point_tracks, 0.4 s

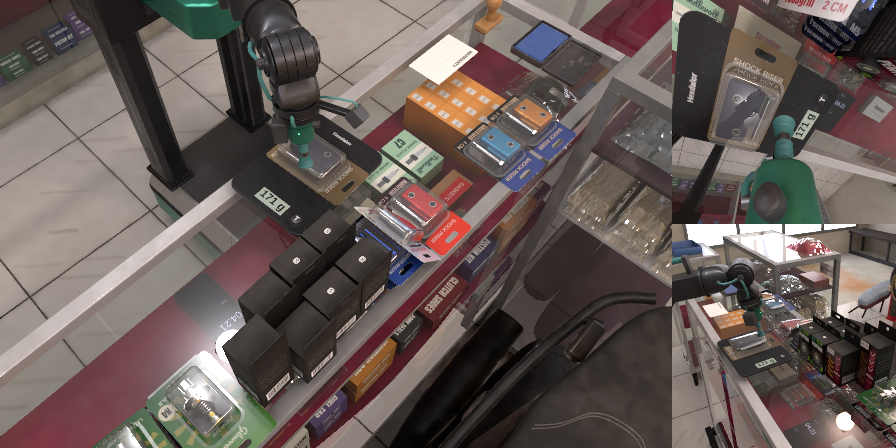R -48 -96 943, 7 68 73, -4 74 -68, 40. Camera 820, -1 -53 -85
0: (295.5, 100.2, 0.855)
1: (306.0, 150.3, 0.963)
2: (303.2, 175.5, 0.923)

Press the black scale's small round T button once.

0: (281.5, 130.1, 0.855)
1: (298.6, 192.2, 0.943)
2: (294.0, 211.7, 0.892)
